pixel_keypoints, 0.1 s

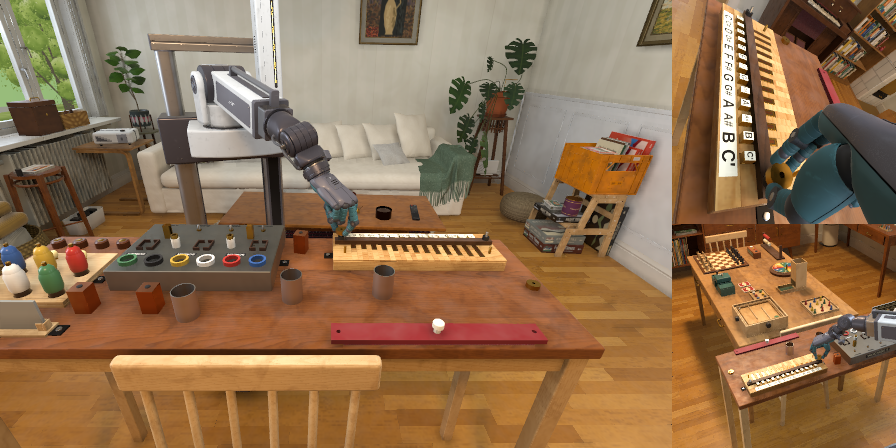R 12 9 794, -2 89 45, 83 26 -49, 18, tips 14 32 121, 24 64 123, 5 67 123, -8 29 64, -17 31 57. Base. Camera 426, 2 -90 -44

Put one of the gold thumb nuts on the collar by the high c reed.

R505434502502501500507506501t505521491i497483495m500486494r499500498l501500501 B500500500
